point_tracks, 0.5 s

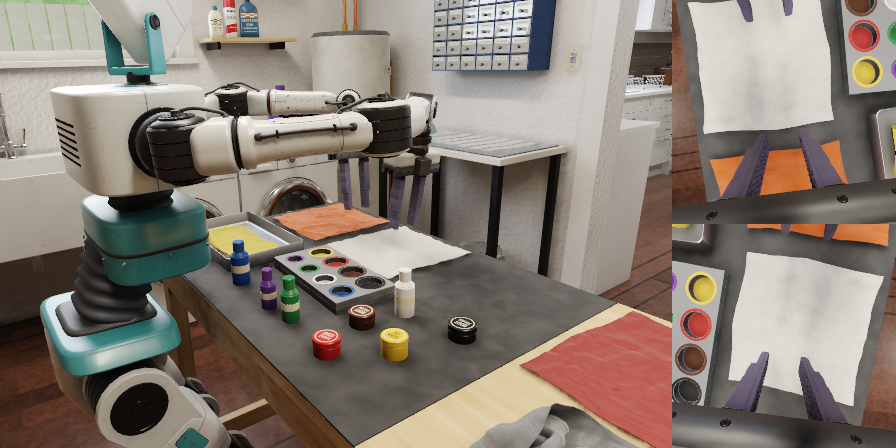R 155 -5 1140, -9 93 36, 82 -13 55, 43. L 54 -52 1288, 7 99 13, -83 14 -55, 43. Base. Camera 448, -3 -95 -31
0: (409.6, 170.2, 1.097)
1: (391.8, 222.5, 1.123)
2: (412.5, 218.9, 1.157)
10: (352.6, 156.6, 1.272)
11: (345.9, 204.3, 1.270)
12: (365.4, 201.6, 1.305)
base: (0.000, 0.000, 0.000)

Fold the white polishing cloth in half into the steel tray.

0: (426.0, 196.2, 1.086)
1: (410.1, 248.6, 1.116)
2: (430.4, 242.6, 1.150)
10: (366.4, 179.2, 1.262)
11: (362.2, 227.6, 1.265)
12: (381.4, 222.8, 1.298)
